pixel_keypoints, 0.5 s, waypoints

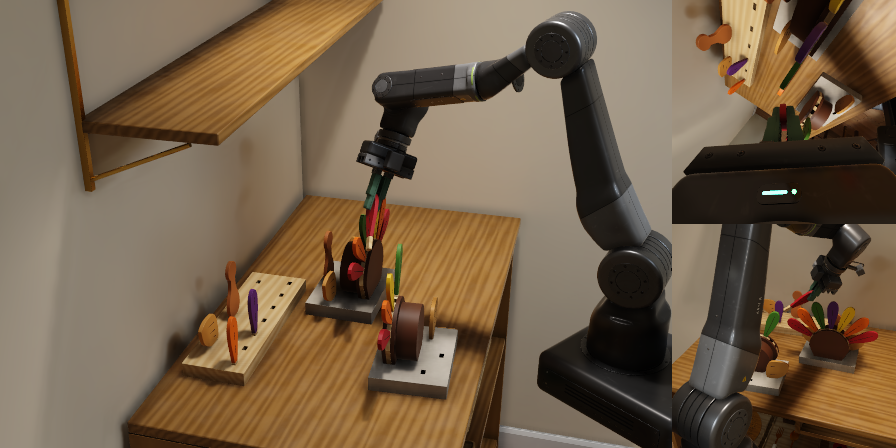R 74 -39 1849, -31 95 0, 88 29 37, 7. Base. Camera 1046, -2 -90 -44

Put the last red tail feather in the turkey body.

R575409517560492517570494510
